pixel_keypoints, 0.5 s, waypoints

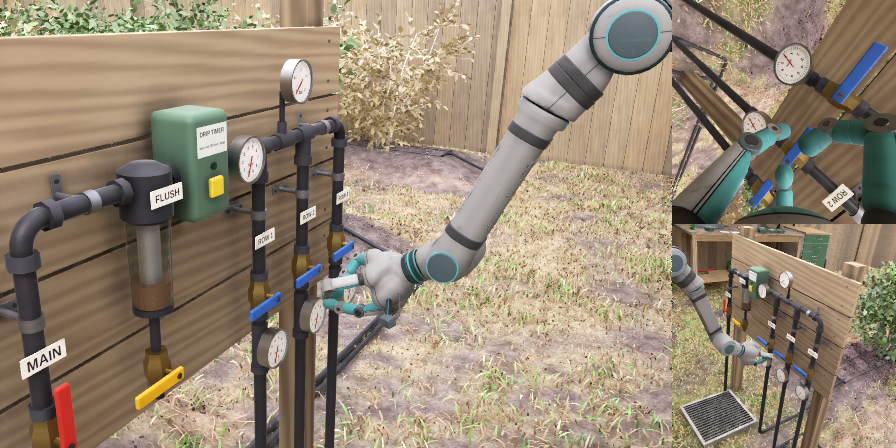R -10 149 1245, -79 37 48, -46 -88 -8, 19, tips 0 0 179, 25 15 132, -25 14 132. Camera 1242, 3 -95 -32

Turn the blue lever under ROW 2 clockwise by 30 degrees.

R514568518470613517460583517t500501500i500500499m500500500
